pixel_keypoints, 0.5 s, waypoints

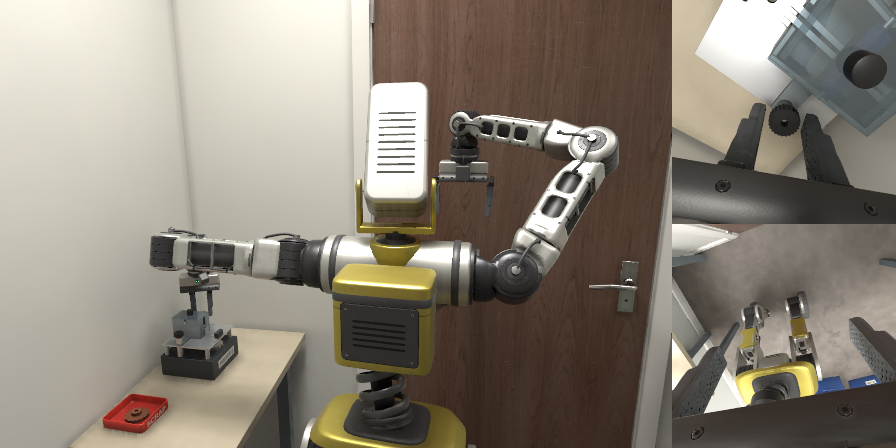R 308 -33 1175, 2 97 23, 96 4 -29, 110. L -399 263 1437, 2 97 23, -98 7 -19, 33. Base. Camera 707, -2 -97 -23

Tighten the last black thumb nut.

L363550489357610488376606490 B500500500
